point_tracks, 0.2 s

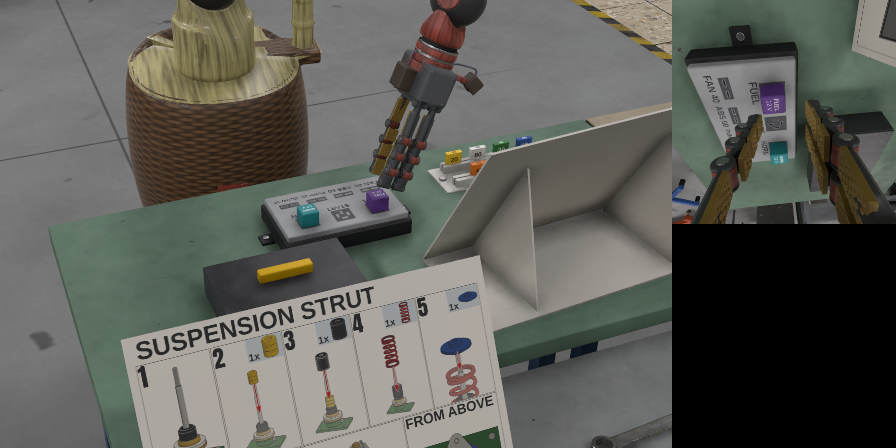R 78 -84 1595, -36 87 33, 36 46 -81, 44. Camera 1745, 0 -83 -55
0: (416.0, 96.5, 1.555)
1: (377.7, 159.6, 1.621)
2: (394.6, 176.8, 1.569)

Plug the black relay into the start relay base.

0: (396.1, 100.7, 1.532)
1: (381.0, 174.0, 1.595)
2: (395.4, 185.1, 1.537)
